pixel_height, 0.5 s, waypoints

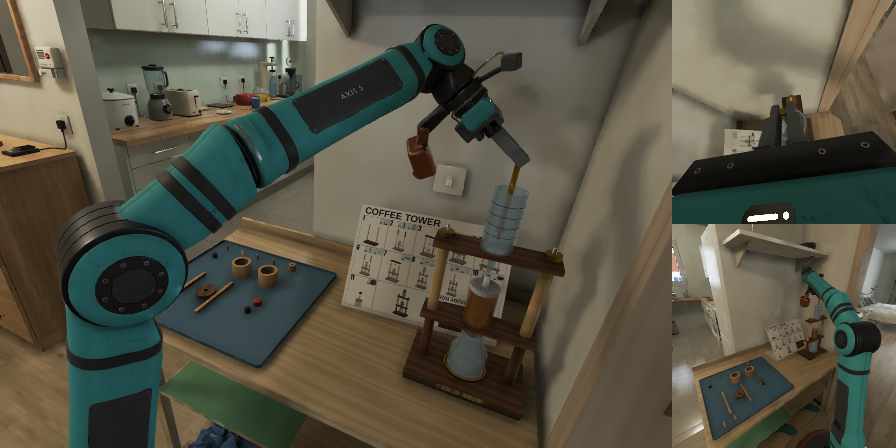R 321 157 601, 72 64 -27, -35 0 -94, 9. Base. Camera 676, 2 44 90, 100 -4 0

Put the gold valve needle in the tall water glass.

R517164505500500500491 B500500500
